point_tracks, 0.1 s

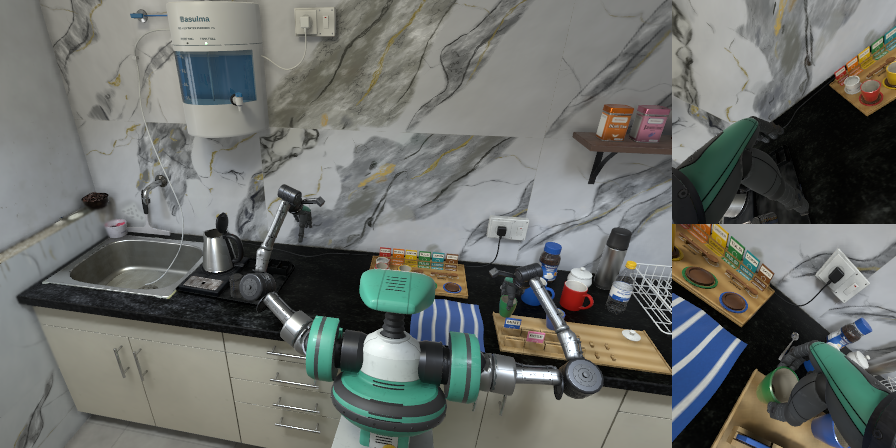R 629 283 1465, 0 89 45, 22 -44 87, 46, tips 15 14 124, 24 75 125, 6 76 125, -10 40 59, -21 40 54. L -118 31 1510, 1 89 45, -20 44 -88, 96, tips 15 12 123, 21 -106 124, 4 -106 125, -13 -107 122, -28 -104 102. Base. Camera 1010, -1 -89 -45
0: (513.0, 272.8, 1.411)
1: (508.0, 305.8, 1.436)
2: (505.1, 294.8, 1.494)
3: (0.015, 0.014, 0.124)
4: (0.024, 0.075, 0.125)
5: (0.006, 0.076, 0.125)
6: (-0.010, 0.040, 0.059)
7: (-0.021, 0.040, 0.054)
10: (302.5, 202.0, 1.457)
11: (299.7, 238.4, 1.460)
12: (307.8, 224.3, 1.561)
13: (0.015, 0.012, 0.123)
14: (0.021, -0.106, 0.124)
15: (0.004, -0.106, 0.125)
16: (-0.013, -0.107, 0.122)
17: (-0.028, -0.104, 0.102)
base: (0.000, 0.000, 0.000)

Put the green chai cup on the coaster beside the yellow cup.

0: (500.5, 265.6, 1.435)
1: (495.6, 296.9, 1.467)
2: (493.8, 288.8, 1.511)
3: (0.015, 0.026, 0.123)
4: (0.024, 0.069, 0.124)
5: (0.006, 0.070, 0.124)
6: (-0.010, 0.041, 0.057)
7: (-0.021, 0.040, 0.053)
10: (302.4, 202.0, 1.457)
11: (299.5, 238.4, 1.460)
12: (307.8, 224.3, 1.562)
